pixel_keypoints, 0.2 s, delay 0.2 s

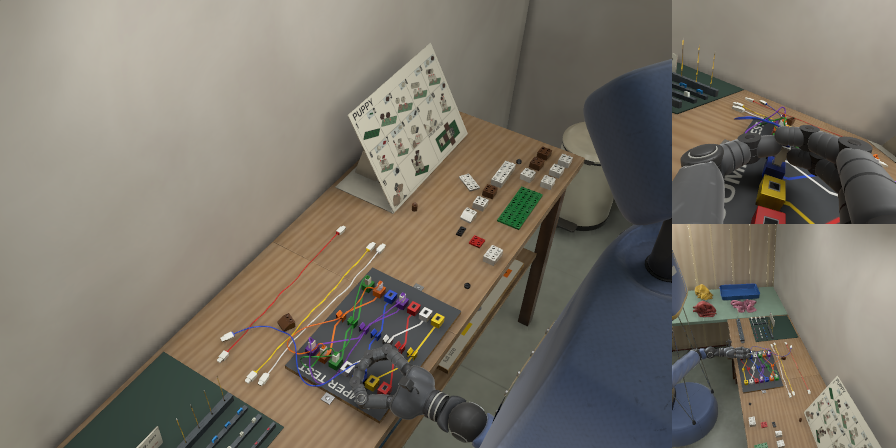R 50 303 1676, -80 -33 50, 53 -78 33, 0, tips 0 -14 159, 15 -1 154, -15 14 163. Base. Camera 1445, -1 -72 -69

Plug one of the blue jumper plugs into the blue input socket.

R568747502t500519486i500496496m500476486 B500500500
